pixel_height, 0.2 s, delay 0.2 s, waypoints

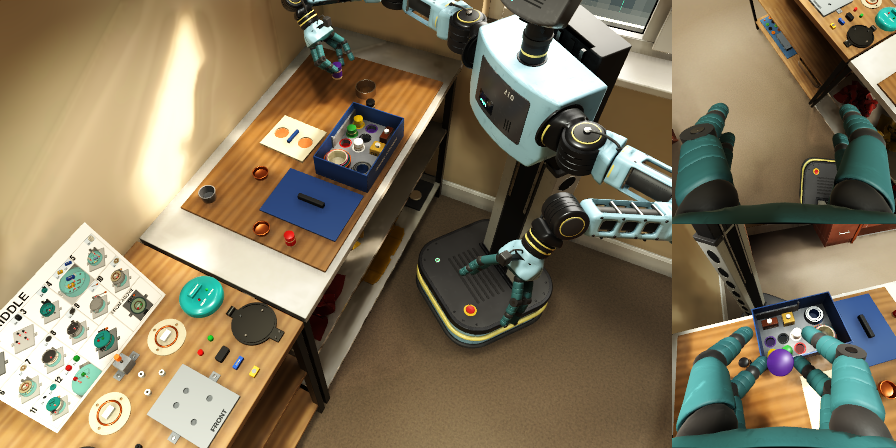R -73 1036 1297, 52 71 -49, -69 0 -73, 51, tips 19 -41 135, 19 26 134, -19 17 133, -19 -26 132. L 239 1003 510, -54 79 -29, -48 0 88, 112, tips 19 66 131, 19 -66 131, -19 -66 131, -19 66 131. Base. Camera 1316, -6 82 57, 100 7 0

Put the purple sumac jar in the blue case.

R336063280501500501501t500500500i500500500m500495499r500504499 L488293313500500500500 B563578404
